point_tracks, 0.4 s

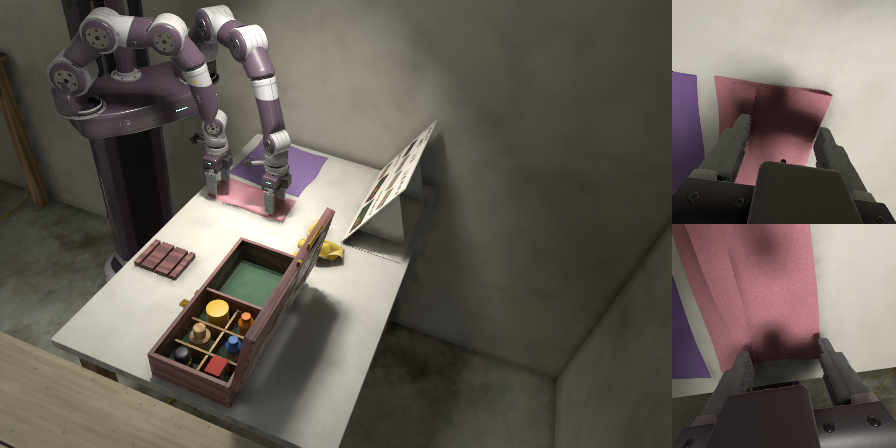R -379 -133 1644, -10 74 66, -34 60 -72, 70. L -192 -69 1604, -10 75 65, -36 59 -73, 70. Base. Camera 1060, 11 -75 -66
0: (215.9, 151.1, 1.565)
1: (225.1, 174.7, 1.677)
2: (210.8, 189.8, 1.611)
10: (275.1, 170.2, 1.525)
11: (267.8, 209.4, 1.571)
12: (280.5, 193.5, 1.636)
base: (0.000, 0.000, 0.000)

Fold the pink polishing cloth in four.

0: (211.3, 153.2, 1.549)
1: (220.8, 177.0, 1.661)
2: (206.1, 192.3, 1.596)
10: (274.7, 173.7, 1.508)
11: (267.3, 213.3, 1.553)
12: (280.1, 197.1, 1.619)
